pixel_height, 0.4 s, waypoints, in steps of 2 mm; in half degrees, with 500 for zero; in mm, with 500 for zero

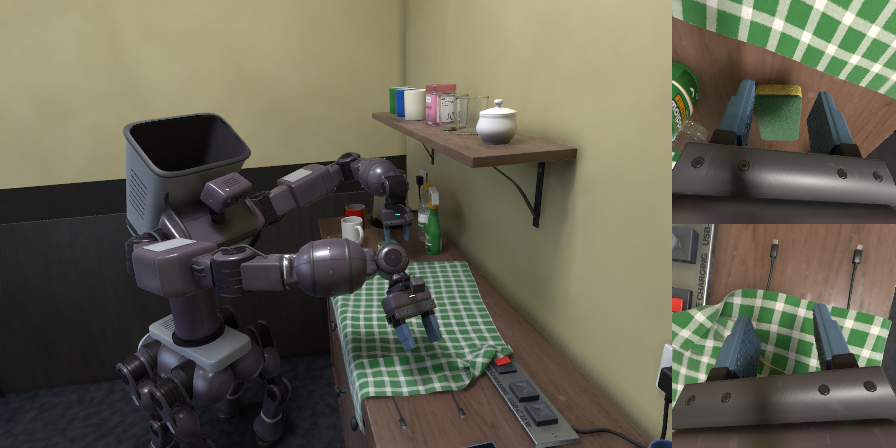R 143 533 766, 27 74 -61, -91 -1 -41, 52. L 170 537 1354, 3 100 -3, -99 3 -10, 52. Camera 1509, -2 33 94, 100 6 0

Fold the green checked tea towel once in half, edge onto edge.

R418343484503511500500 L392236485503517503500
